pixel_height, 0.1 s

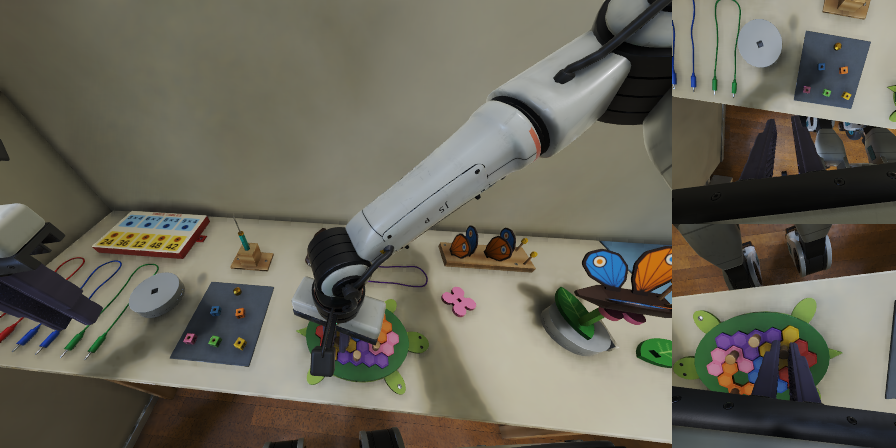R 4 464 150, 0 100 0, -94 0 34, 13. L -350 296 129, 0 100 0, 98 0 21, 23. Base. Camera 494, 0 70 72, 100 0 0

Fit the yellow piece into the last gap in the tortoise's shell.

R337341030500500500511 L073314198500500500500 B500500500
